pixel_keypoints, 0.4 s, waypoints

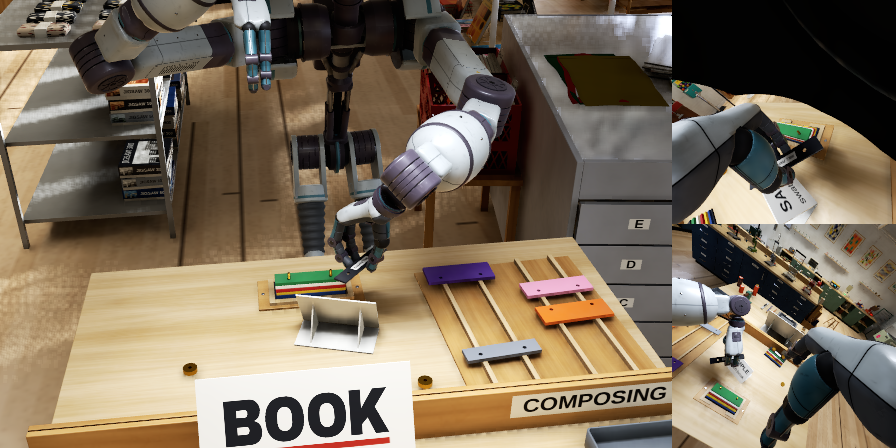R -152 -301 1571, 2 86 50, 16 49 -85, 119, tips 21 -14 152, 30 130 154, 6 130 155. L 52 72 1617, 1 87 50, 82 28 -50, 23, tips 22 -37 153, 30 -80 155, 6 -80 154. Base. Camera 1022, -2 -86 -50

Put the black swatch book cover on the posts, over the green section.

R418177500419251500425286500 L492459528496540527490530527t502486496i500509497m500505498 B500500500
